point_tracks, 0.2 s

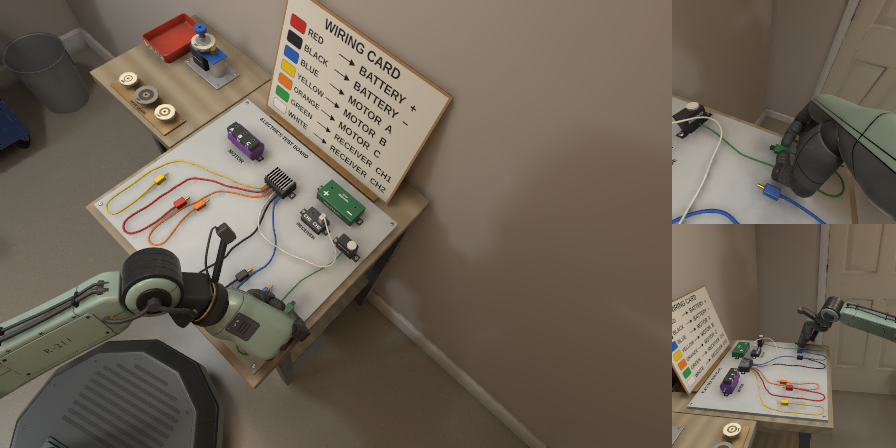R -87 160 702, 20 10 97, 75 62 -22, 1, tips 23 40 128, 24 67 131, 8 52 80, -13 49 72. Base. Camera 717, 9 -43 -90
0: (261.2, 321.7, 0.585)
1: (282.7, 308.4, 0.704)
2: (291.0, 316.1, 0.699)
3: (0.023, 0.040, 0.128)
4: (0.024, 0.067, 0.131)
5: (0.008, 0.052, 0.080)
6: (-0.013, 0.049, 0.072)
base: (0.000, 0.000, 0.000)

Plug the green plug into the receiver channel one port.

0: (245.7, 310.2, 0.582)
1: (273.2, 297.8, 0.700)
2: (281.0, 306.0, 0.695)
3: (0.023, 0.044, 0.127)
4: (0.025, 0.063, 0.129)
5: (0.008, 0.052, 0.078)
6: (-0.013, 0.050, 0.069)
base: (0.000, 0.000, 0.001)
